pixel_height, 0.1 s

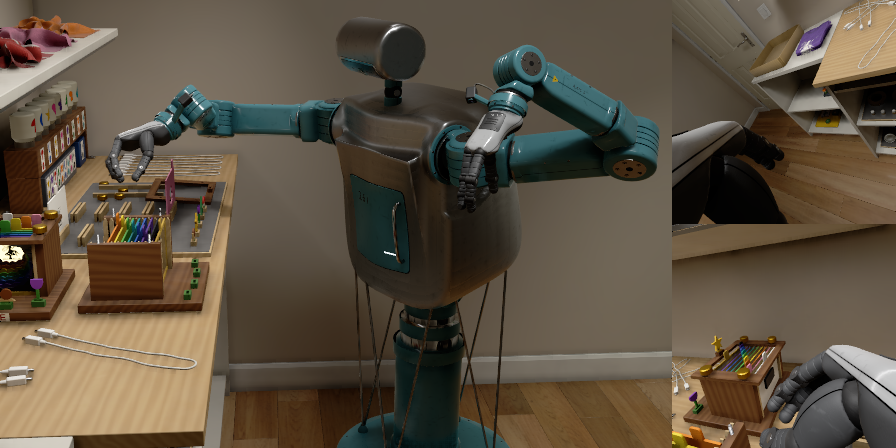R -417 446 1769, -3 67 -74, -100 -5 -1, 15, tips 15 32 124, 24 62 125, 7 62 125. L 239 392 1434, 0 100 0, 53 0 85, 96, tips 15 12 123, 21 -106 124, 4 -106 125. Base. Camera 638, 0 30 96, 100 -1 0

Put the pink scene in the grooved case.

R131168190501499498501t500500500i500500500m500500500 L479194246500500500500 B500500500
